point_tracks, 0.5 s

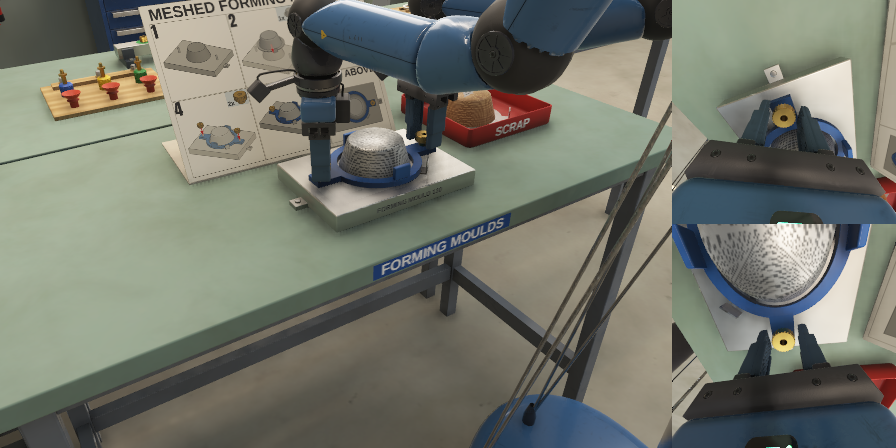R 152 -152 989, 2 84 55, -58 -43 69, 39. L -23 -91 904, 2 84 55, 0 -55 84, 39. Base. Camera 478, -2 -84 -55
0: (427.5, 66.3, 0.924)
1: (434.8, 140.7, 0.969)
2: (411.2, 129.3, 1.010)
10: (317.5, 92.1, 0.838)
11: (320.8, 156.6, 0.929)
12: (320.0, 174.2, 0.879)
base: (0.000, 0.000, 0.000)

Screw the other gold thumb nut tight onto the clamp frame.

0: (427.8, 66.6, 0.924)
1: (439.1, 133.3, 0.995)
2: (406.5, 137.0, 0.985)
10: (317.5, 91.8, 0.838)
11: (303.3, 161.7, 0.914)
12: (337.5, 168.1, 0.894)
base: (0.000, 0.000, 0.001)
